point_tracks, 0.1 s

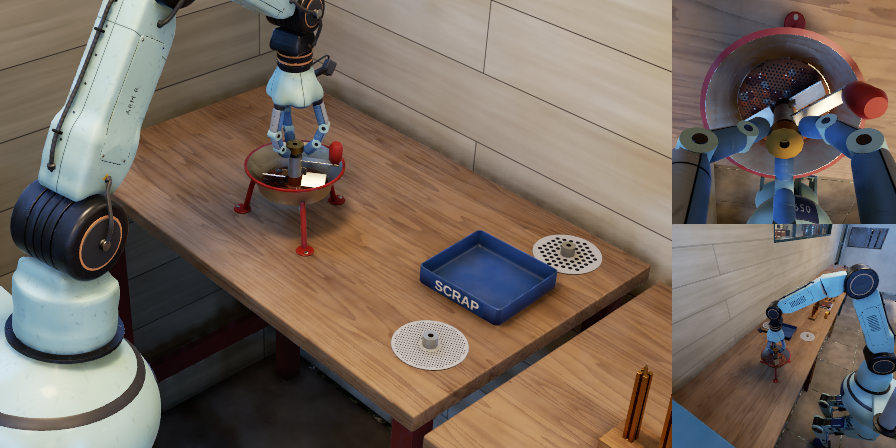R -71 -137 1928, -2 84 55, 36 52 -78, 30, tips 0 -22 147, 20 11 147, -20 12 147. Base. Camera 1102, 2 -84 -55
0: (293.8, 80.4, 1.862)
1: (289.2, 136.9, 1.947)
2: (298.6, 150.3, 1.908)
3: (0.000, -0.022, 0.147)
4: (0.020, 0.011, 0.147)
5: (-0.020, 0.012, 0.147)
base: (0.000, 0.000, 0.000)

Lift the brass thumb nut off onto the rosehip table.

0: (293.6, 80.4, 1.862)
1: (290.5, 139.2, 1.940)
2: (296.7, 148.1, 1.915)
3: (0.000, -0.014, 0.143)
4: (0.007, 0.004, 0.141)
5: (-0.009, 0.006, 0.141)
